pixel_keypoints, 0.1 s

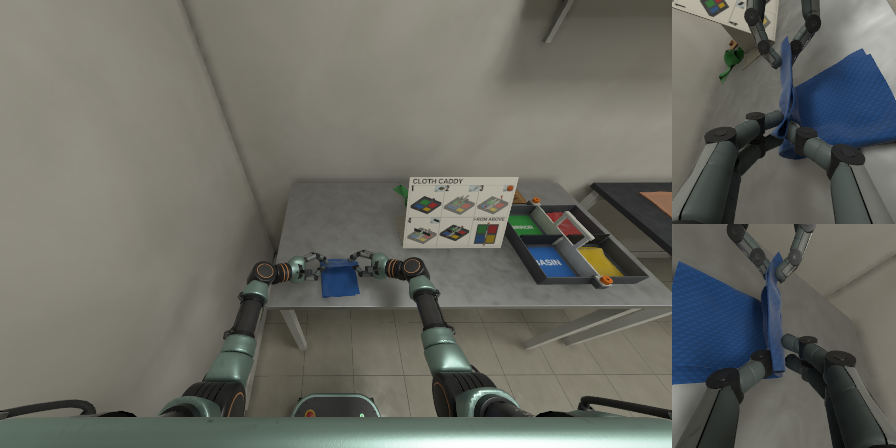R 65 139 826, -73 -3 68, -1 -100 -5, 0, tips 0 -10 147, 12 5 148, -12 8 148. L -48 148 817, 73 -3 68, 0 100 4, 0, tips 0 7 144, 12 -8 146, -12 -7 146. Base. Head 0 49. Camera 1595, 0 -66 -75

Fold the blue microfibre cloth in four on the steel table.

R546579498518570498518562496t500513495i500491496m500491496 L459584498487575499487568497t500495498i500505498m500503499 B500500500
